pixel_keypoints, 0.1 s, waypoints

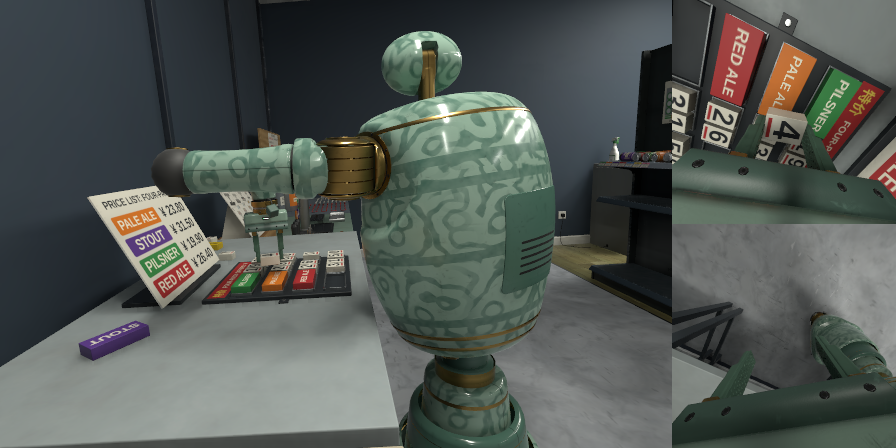R 326 -69 1316, 7 98 18, 69 8 -72, 85. L -179 86 1014, 7 98 18, -98 10 -16, 49. Base. Camera 1188, -7 -98 -18

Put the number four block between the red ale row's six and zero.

R590418500579468500605470500 L455473575450534578468532570 B500500500
